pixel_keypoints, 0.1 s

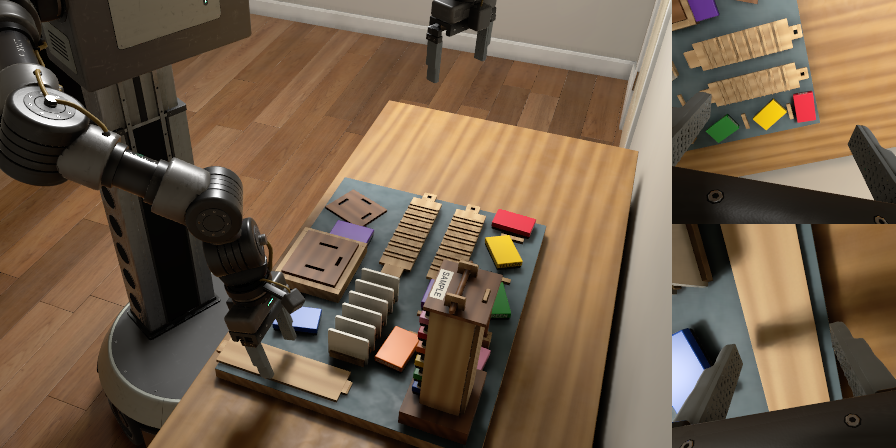R -92 199 1125, 25 80 54, -38 60 -71, 71. L 208 -275 1231, 0 77 64, 76 -42 50, 110. Base. Camera 1756, 0 -77 -64

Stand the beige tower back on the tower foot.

R415603505450657505425719505 L628159501 B500500500
